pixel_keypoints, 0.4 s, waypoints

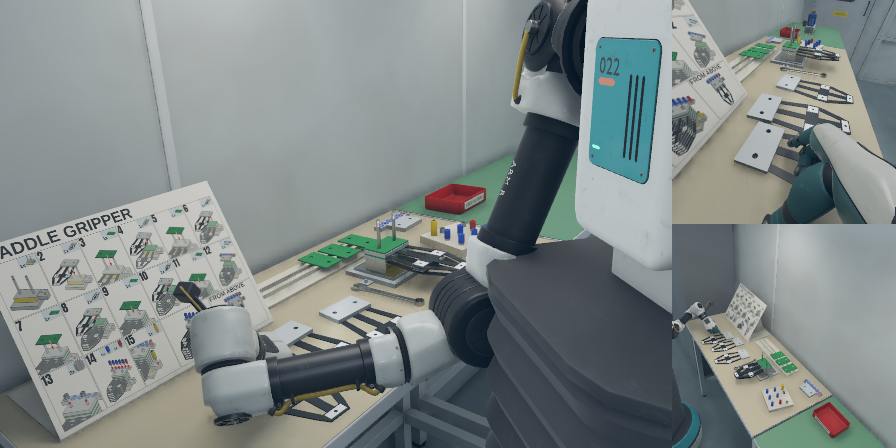R -134 242 911, -30 73 61, 68 -28 67, 72, tips 15 -12 123, 15 106 124, 6 44 74, -10 41 66, -22 39 60. Base. Camera 1394, -7 -94 -33

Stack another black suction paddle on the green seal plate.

R429630561392718560433683553t500500500i500500500m500499501r500500500l500500500 B500500500
